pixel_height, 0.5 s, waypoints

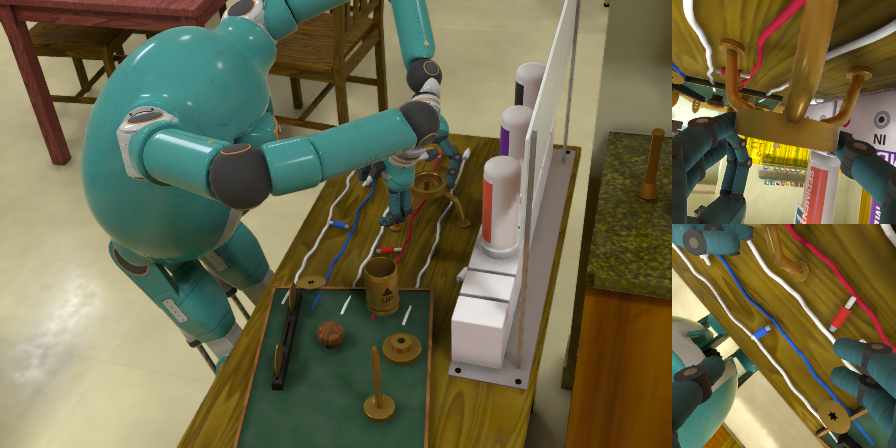R -6 926 1234, -30 88 37, 41 47 -78, 79, tips 0 -53 146, 12 44 145, -12 42 144. L 92 962 1331, -5 45 -89, 99 14 1, 71, tips 0 43 147, 12 -40 149, -12 -51 147. Base. Camera 1046, -5 62 78, 100 9 0

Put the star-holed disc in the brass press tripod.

R332226096465425481472t500518486i500489486m500490487 L427178084500500500485t500483498i500523496m500500500 B500500500
